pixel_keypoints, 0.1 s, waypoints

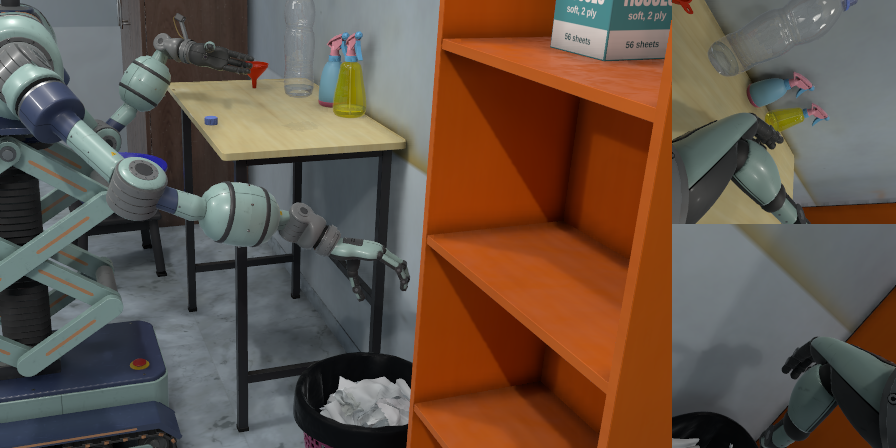R 93 130 1664, 38 88 28, 92 -33 -22, 78, tips 15 0 124, 21 93 126, 4 93 125, -13 94 122. L -278 -445 2152, 50 20 -84, -82 -20 -53, 96, tips 15 12 123, 21 -106 124, 4 -106 125, -13 -107 122. Camera 1265, 3 -93 -35

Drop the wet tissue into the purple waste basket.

R524507496520596497568573496t500500500i500501500r500500500 L377245500
